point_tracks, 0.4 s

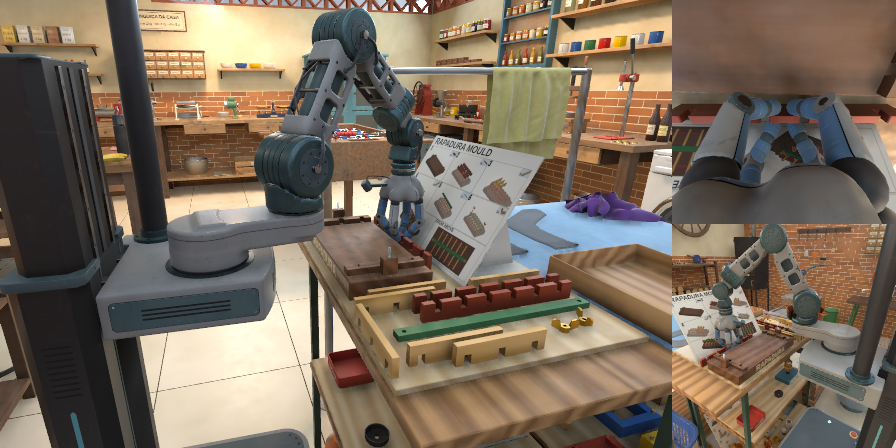R 165 26 1075, -1 95 31, 46 -27 84, 17, tips 0 -19 157, 19 0 157, 0 17 157, -18 0 157. Base. Camera 1187, -1 -95 -31
0: (400.8, 188.0, 1.038)
1: (395.8, 235.0, 1.059)
2: (400.6, 230.9, 1.090)
3: (0.000, -0.019, 0.157)
4: (0.019, 0.000, 0.157)
5: (0.000, 0.017, 0.157)
6: (-0.018, 0.000, 0.157)
base: (0.000, 0.000, 0.000)

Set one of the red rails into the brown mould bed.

0: (400.9, 185.1, 1.036)
1: (397.0, 231.4, 1.064)
2: (399.6, 229.2, 1.081)
3: (0.000, -0.003, 0.147)
4: (-0.007, 0.000, 0.141)
5: (0.000, -0.008, 0.142)
6: (0.008, 0.000, 0.142)
